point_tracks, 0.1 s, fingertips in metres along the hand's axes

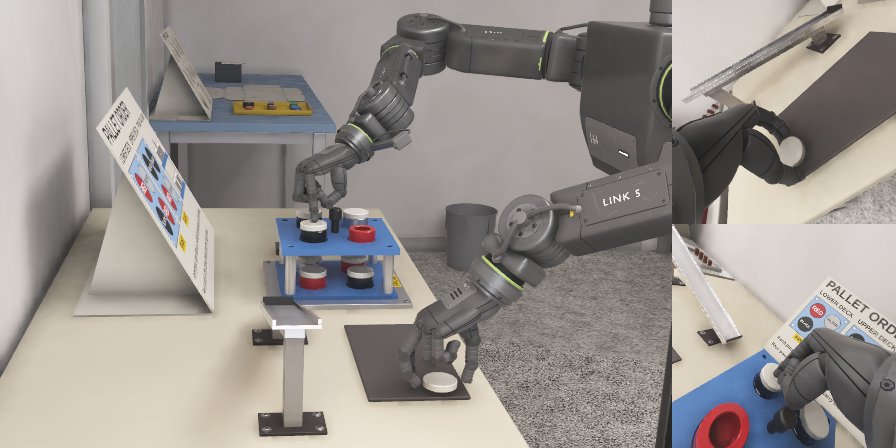R -32 -12 1389, -16 99 1, -88 -14 -45, 0, tips 17 37 67, 15 39 104, 5 37 62, -8 34 55, -19 33 51. L 121 175 1092, -3 96 26, 99 0 12, 49, tips 12 -8 105, 20 -70 106, 6 -70 105, -8 -34 56, -18 -33 50. Camera 476, 3 -96 -26
0: (326.4, 135.2, 1.388)
1: (319.2, 216.2, 1.394)
2: (307.2, 214.2, 1.385)
3 thumb: (0.017, 0.037, 0.067)
4 index: (0.015, 0.039, 0.104)
5 middle: (0.005, 0.037, 0.062)
6 ring: (-0.008, 0.034, 0.055)
7 little: (-0.019, 0.033, 0.051)
10: (445.7, 275.3, 1.060)
11: (468.3, 372.7, 1.096)
12: (410.3, 373.8, 1.088)
13 thumb: (0.012, -0.008, 0.105)
14 index: (0.020, -0.070, 0.106)
15 middle: (0.006, -0.070, 0.105)
16 ring: (-0.008, -0.034, 0.056)
17 little: (-0.018, -0.033, 0.050)

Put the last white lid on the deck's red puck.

0: (326.5, 144.6, 1.392)
1: (319.9, 225.4, 1.397)
2: (307.8, 223.6, 1.388)
3 thumb: (0.017, 0.038, 0.068)
4 index: (0.015, 0.040, 0.105)
7 little: (-0.019, 0.033, 0.050)
10: (445.5, 278.1, 1.061)
11: (464.4, 375.4, 1.096)
12: (413.9, 376.4, 1.089)
13 thumb: (0.012, -0.013, 0.105)
14 index: (0.020, -0.066, 0.106)
15 middle: (0.006, -0.065, 0.105)
16 ring: (-0.008, -0.034, 0.055)
17 little: (-0.017, -0.033, 0.050)
